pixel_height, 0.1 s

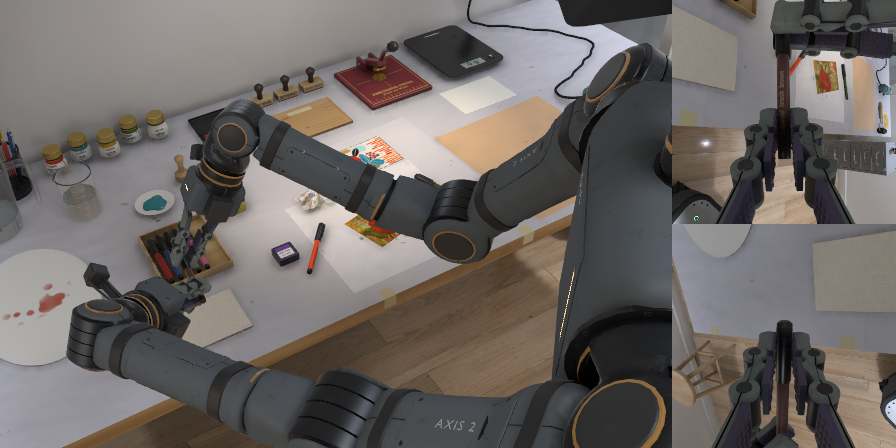R -263 780 833, -46 88 -13, 82 48 31, 11. L -235 775 746, 27 55 79, 52 -78 35, 9. Camera 975, -3 66 75, 100 5 0

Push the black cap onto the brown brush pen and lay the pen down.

R186256195498499500489 L194291200500499500492
